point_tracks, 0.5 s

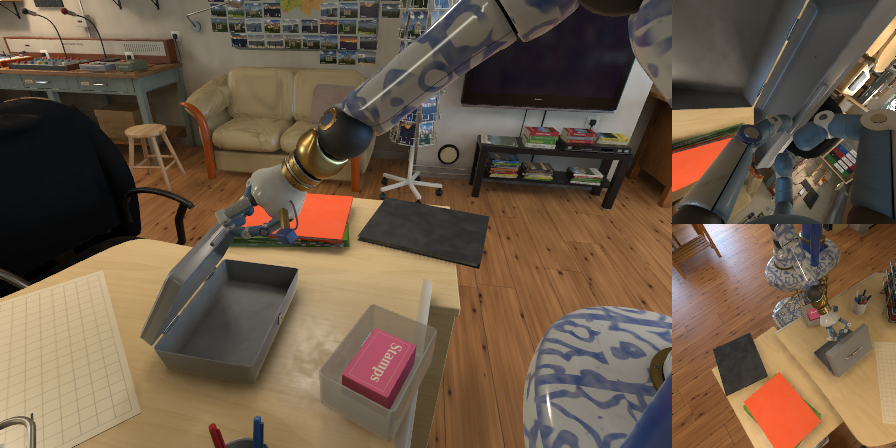R -163 9 625, -70 53 47, -69 -69 -24, 11, tips 0 2 146, 17 9 108, -17 9 108. Camera 524, 0 -86 -51
0: (282.5, 186.7, 0.568)
1: (243.5, 234.8, 0.629)
2: (229.6, 222.2, 0.621)
3: (0.000, 0.002, 0.146)
4: (0.017, 0.009, 0.108)
5: (-0.017, 0.009, 0.108)

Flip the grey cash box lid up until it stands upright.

0: (234.2, 165.2, 0.569)
1: (198.7, 214.1, 0.630)
2: (185.0, 201.2, 0.622)
3: (0.000, 0.001, 0.146)
4: (0.016, 0.010, 0.108)
